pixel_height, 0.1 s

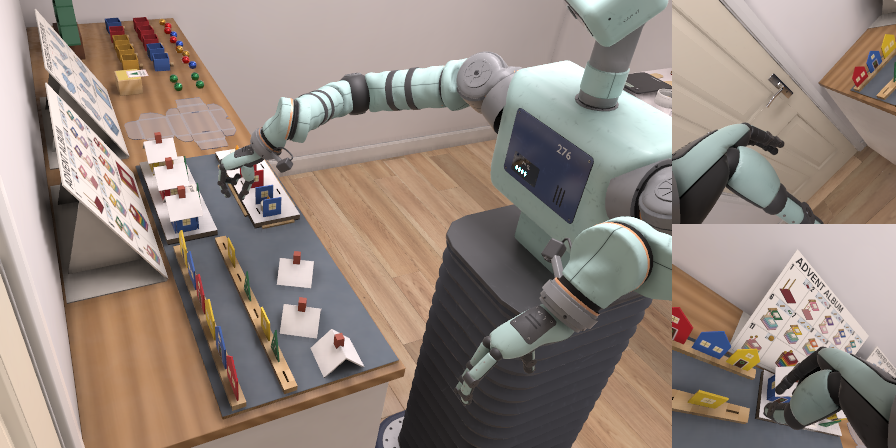R -150 688 989, -7 100 1, -100 -7 4, 6, tips 13 26 105, 13 53 105, 5 37 62. L 239 564 459, 0 100 0, 91 0 42, 81, tips 13 10 103, 18 -89 104, 3 -90 105. Base. Camera 849, 5 60 80, 100 -8 0

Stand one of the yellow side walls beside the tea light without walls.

R232208141499481500499t500499500i500500500m500500500 L496377285500500500500 B500500500
